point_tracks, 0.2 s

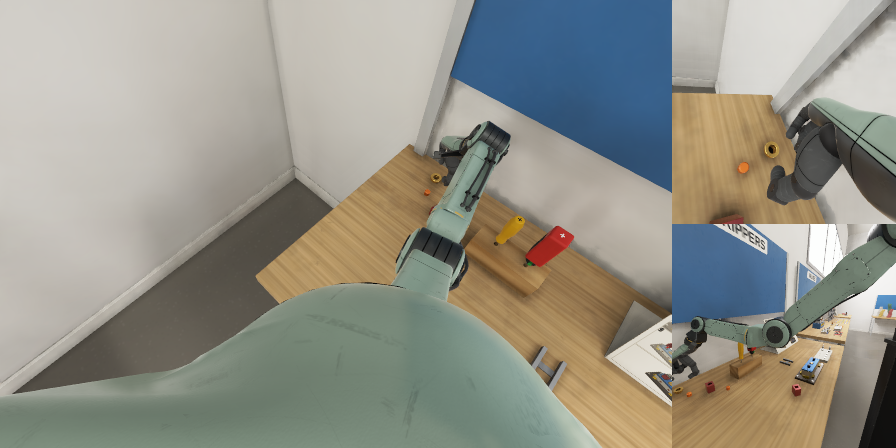R 322 -157 991, -1 56 83, 4 -83 56, 34, tips 21 19 134, 21 93 134, 8 52 89, -13 49 79. Base. Camera 838, 0 -51 -86
0: (454.4, 140.3, 0.891)
1: (443.4, 177.7, 0.975)
2: (440.9, 164.5, 1.006)
3: (0.021, 0.019, 0.134)
4: (0.021, 0.093, 0.134)
5: (0.008, 0.052, 0.089)
6: (-0.013, 0.049, 0.079)
base: (0.000, 0.000, 0.000)

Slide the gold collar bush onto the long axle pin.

0: (454.2, 137.4, 0.905)
1: (443.4, 174.2, 0.990)
2: (441.1, 161.2, 1.020)
3: (0.021, 0.019, 0.133)
4: (0.021, 0.092, 0.134)
5: (0.008, 0.053, 0.089)
6: (-0.014, 0.049, 0.079)
